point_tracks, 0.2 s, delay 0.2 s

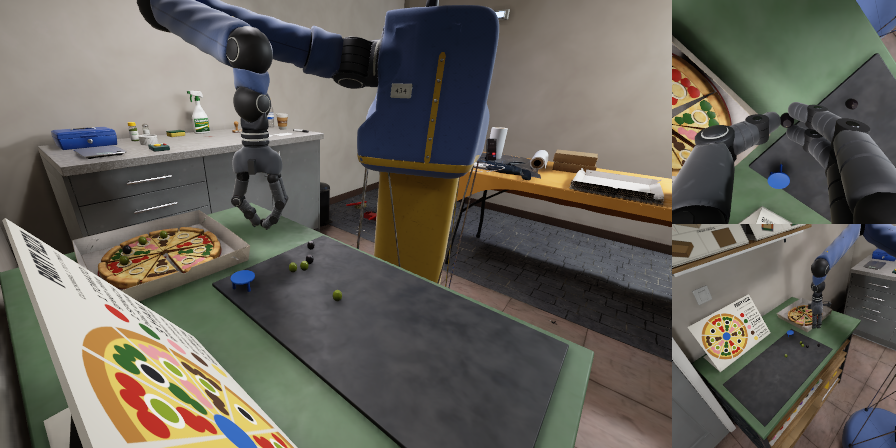R -180 -14 767, -2 92 40, 100 3 -3, 7, tips 0 -16 176, 15 14 178, -15 14 177. Base. Camera 394, 2 -91 -41
0: (257.1, 169.1, 0.719)
1: (255.6, 217.3, 0.767)
2: (266.7, 217.6, 0.766)
3: (0.000, -0.016, 0.176)
4: (0.015, 0.014, 0.178)
5: (-0.015, 0.014, 0.177)
base: (0.000, 0.000, 0.000)

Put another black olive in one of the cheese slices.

0: (214.2, 165.9, 0.739)
1: (215.7, 212.9, 0.788)
2: (224.8, 213.7, 0.786)
3: (0.000, -0.014, 0.176)
4: (0.015, 0.012, 0.177)
5: (-0.015, 0.013, 0.177)
